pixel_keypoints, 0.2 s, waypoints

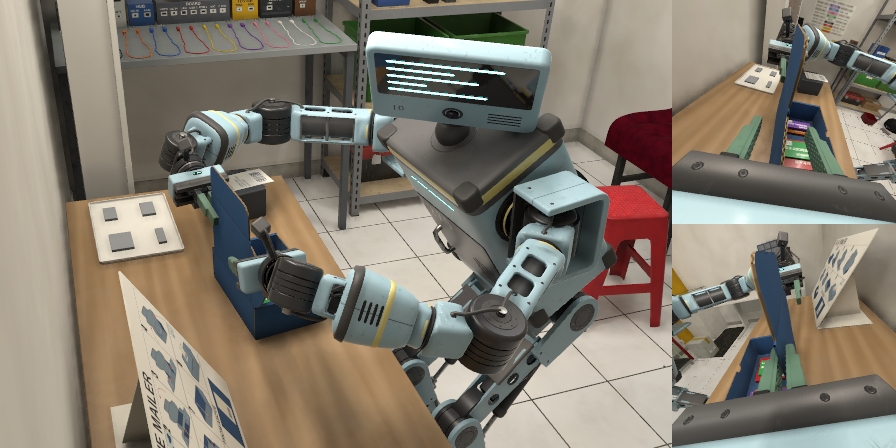R -228 -14 1489, 49 65 -57, -85 24 -46, 7. L -146 62 1350, -41 -14 90, 90 -19 38, 60. Base. Camera 917, 3 -86 -51

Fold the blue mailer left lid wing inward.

R358430500387486499377490501 L448596473447563476401578475 B500500500
